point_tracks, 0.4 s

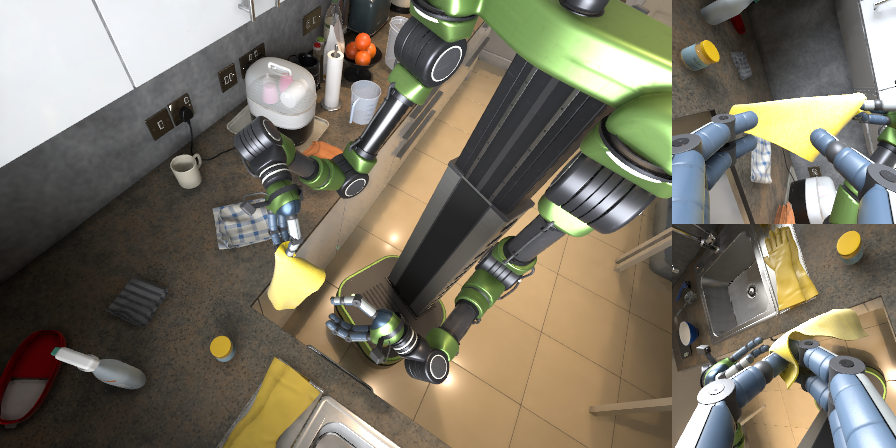R -101 56 716, 5 92 38, -63 -26 73, 0, tips 0 -4 145, 12 3 147, -12 4 147. L -1 199 764, -94 -25 21, 11 -83 -54, 46, tips 0 32 145, 12 -31 147, -12 -31 147. Base. Camera 1903, 9 -54 -84
0: (281.1, 195.4, 0.671)
1: (289.8, 250.9, 0.709)
2: (284.8, 247.8, 0.724)
3: (0.000, -0.004, 0.145)
4: (0.012, 0.003, 0.147)
5: (-0.012, 0.004, 0.147)
10: (386.5, 327.6, 0.739)
11: (336.4, 300.4, 0.746)
12: (333.3, 320.6, 0.782)
13: (0.000, 0.032, 0.145)
14: (0.012, -0.031, 0.147)
15: (-0.012, -0.031, 0.147)
base: (0.000, 0.000, 0.000)

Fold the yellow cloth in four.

0: (259.3, 174.5, 0.626)
1: (274.9, 233.8, 0.667)
2: (271.2, 230.7, 0.683)
3: (0.000, 0.024, 0.127)
4: (0.012, -0.020, 0.133)
5: (-0.012, -0.021, 0.133)
10: (375.9, 323.1, 0.714)
11: (327.0, 290.5, 0.716)
12: (324.3, 305.8, 0.765)
